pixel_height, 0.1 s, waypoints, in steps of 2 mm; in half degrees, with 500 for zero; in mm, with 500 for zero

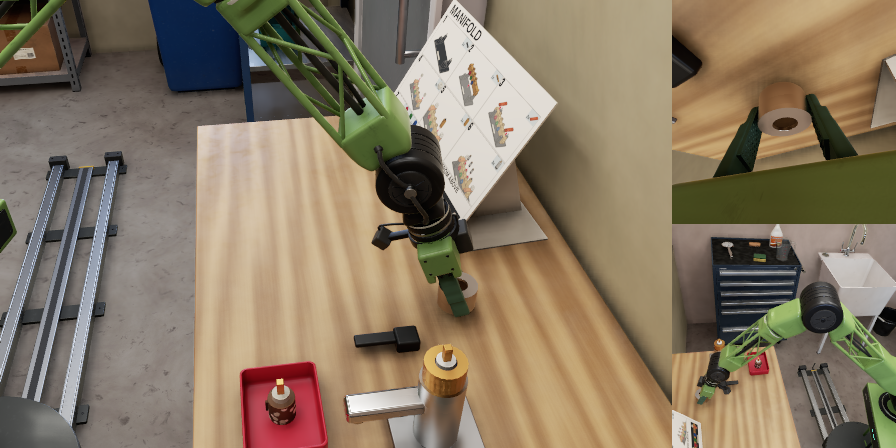R 185 711 715, 37 93 -2, 6 0 100, 55. Camera 1616, 0 63 78, 100 0 0

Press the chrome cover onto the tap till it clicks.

R460279482500500500491
